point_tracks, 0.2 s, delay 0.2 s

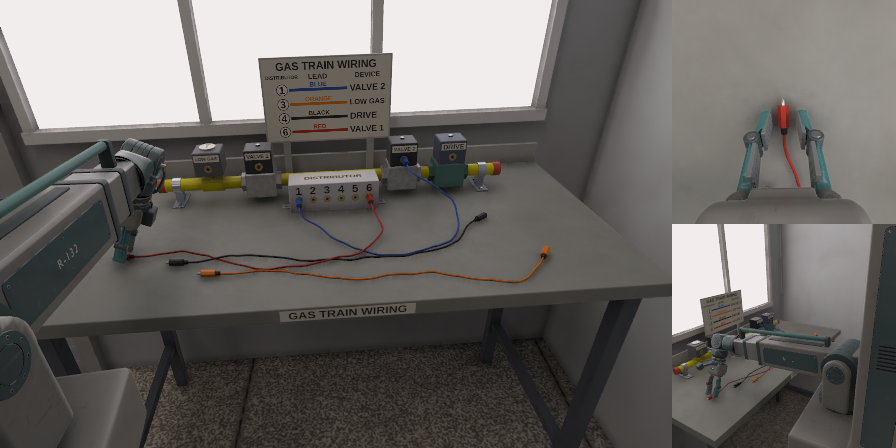R -466 58 970, -38 80 46, -3 -51 86, 32. Base. Camera 558, -3 -86 -51
0: (131.8, 204.7, 0.915)
1: (118.4, 256.3, 0.948)
2: (127.4, 243.0, 0.993)
base: (0.000, 0.000, 0.000)

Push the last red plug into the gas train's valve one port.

0: (132.3, 205.5, 0.916)
1: (121.7, 252.9, 0.963)
2: (125.0, 247.8, 0.980)
